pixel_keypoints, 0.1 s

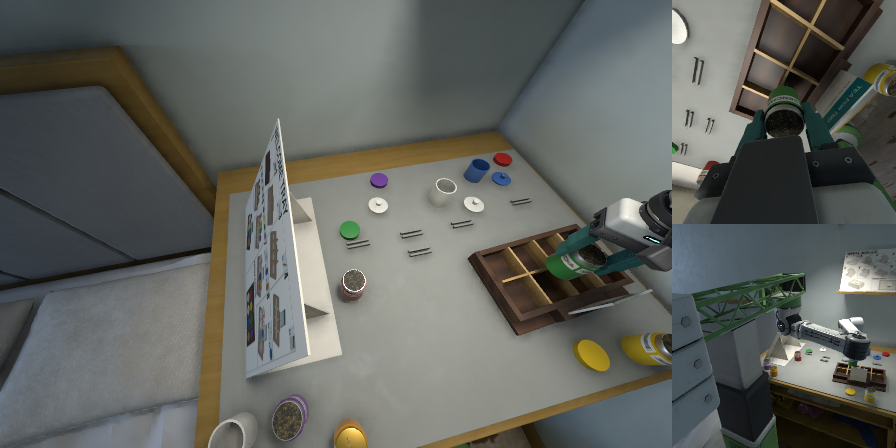R 462 62 418, 0 53 85, 80 51 -32, 53. Base. Head -12 58. Camera 541, 0 -53 -85

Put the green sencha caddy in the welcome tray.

R828525517731556508767583517 B500500500
